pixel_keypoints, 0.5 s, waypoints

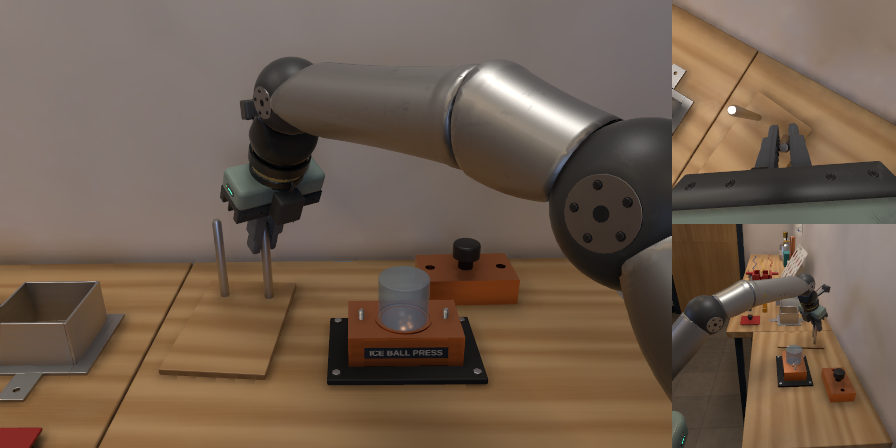R -95 21 753, -22 68 70, 83 -24 50, 11. Base. Camera 409, -2 -91 -40

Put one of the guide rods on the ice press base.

R440394487419503493434498485 B500500500
